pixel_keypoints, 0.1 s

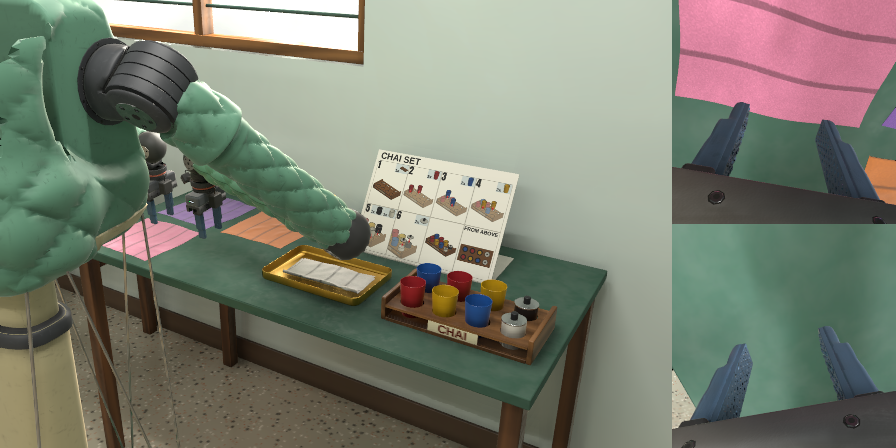R -347 14 1908, 5 89 45, 52 -40 76, 55. L -503 -26 1996, 4 89 45, 52 -40 75, 55. Base. Camera 1626, 1 -92 -39

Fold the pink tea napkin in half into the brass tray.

R357446516352513515370497515 L308428515324478514305492514 B500500500
